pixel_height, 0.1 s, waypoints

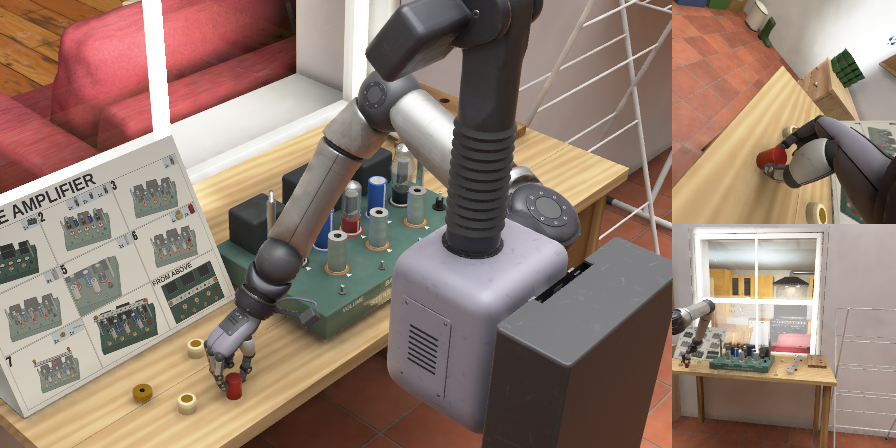R -137 1049 1192, 0 100 0, -80 0 -60, 10, tips 13 22 105, 13 53 106, 5 37 57, -9 34 51. Base. Camera 1080, 1 54 84, 100 -2 0

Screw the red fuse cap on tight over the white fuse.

R231371047499501500490t501512497i501489497m500500497r500501498 B500501500
